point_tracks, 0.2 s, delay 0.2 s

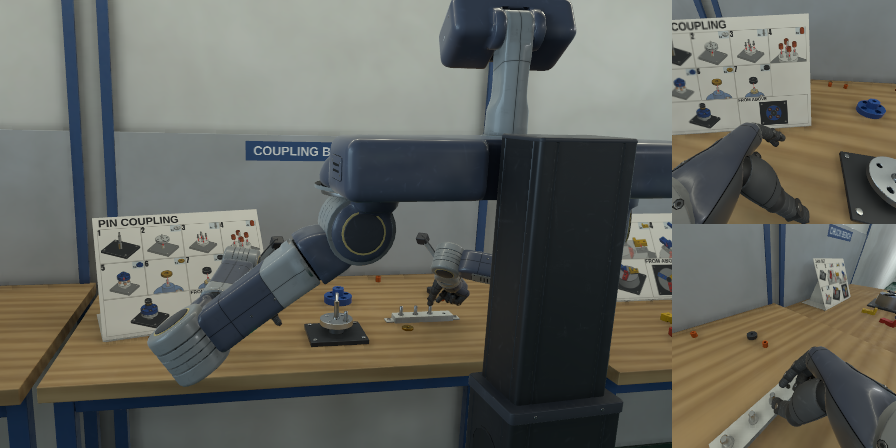R 262 200 1495, -35 70 62, 78 -15 61, 7, tips 15 31 125, 15 63 126, 7 44 74, -10 40 66, -21 39 59. L -168 207 1311, 39 76 52, 65 17 -74, 96, tips 15 9 124, 24 -103 125, 7 -103 126, -10 -40 66, -21 -39 59. Base. Camera 548, 3 -98 -20
0: (456.7, 269.5, 1.420)
1: (431.0, 300.4, 1.487)
2: (438.0, 298.0, 1.503)
3: (0.015, 0.031, 0.125)
4: (0.015, 0.063, 0.126)
5: (0.007, 0.044, 0.074)
6: (-0.010, 0.040, 0.066)
7: (-0.021, 0.039, 0.059)
10: (236.9, 275.7, 1.249)
11: (276.5, 320.1, 1.268)
12: (248.6, 305.6, 1.354)
13: (0.015, 0.009, 0.124)
14: (0.024, -0.103, 0.125)
15: (0.007, -0.103, 0.126)
16: (-0.010, -0.040, 0.066)
17: (-0.021, -0.039, 0.059)
base: (0.000, 0.000, 0.000)

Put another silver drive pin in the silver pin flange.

0: (452.1, 275.8, 1.434)
1: (427.7, 305.6, 1.503)
2: (432.9, 303.9, 1.515)
3: (0.015, 0.038, 0.125)
4: (0.017, 0.054, 0.126)
10: (236.8, 275.7, 1.249)
11: (276.4, 320.1, 1.268)
12: (248.5, 305.7, 1.354)
13: (0.015, 0.010, 0.124)
